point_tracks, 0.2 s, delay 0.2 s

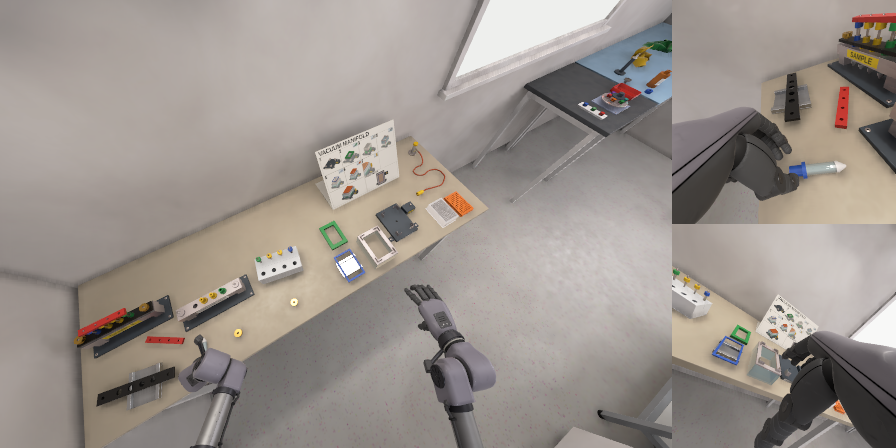R 255 269 717, -9 15 98, -25 -96 12, 96, tips 15 -12 123, 26 105 124, 5 106 125, -16 106 122, -40 102 103. L -469 484 784, -17 22 96, 77 -58 27, 27, tips 15 -25 125, 22 -68 126, 5 -68 125, -11 -40 66, -27 -38 60. Base. Head 0 62. Camera 968, 0 -47 -88
0: (434.3, 316.8, 0.599)
1: (419.9, 325.4, 0.710)
2: (409.4, 288.9, 0.725)
3: (0.015, -0.012, 0.123)
4: (0.026, 0.105, 0.124)
5: (0.005, 0.106, 0.125)
6: (-0.016, 0.106, 0.122)
7: (-0.040, 0.102, 0.103)
10: (184.7, 376.6, 0.668)
11: (207.1, 356.4, 0.790)
12: (194.5, 366.5, 0.777)
13: (0.015, -0.025, 0.125)
14: (0.022, -0.068, 0.126)
15: (0.005, -0.068, 0.125)
16: (-0.011, -0.040, 0.066)
17: (-0.027, -0.038, 0.060)
base: (0.000, 0.000, 0.000)
head: (-0.001, 1.081)

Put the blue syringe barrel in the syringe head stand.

0: (434.3, 316.9, 0.599)
1: (419.9, 325.4, 0.710)
2: (409.4, 288.9, 0.724)
10: (190.5, 373.5, 0.697)
11: (211.1, 354.5, 0.819)
12: (199.1, 364.3, 0.806)
17: (-0.027, -0.038, 0.059)
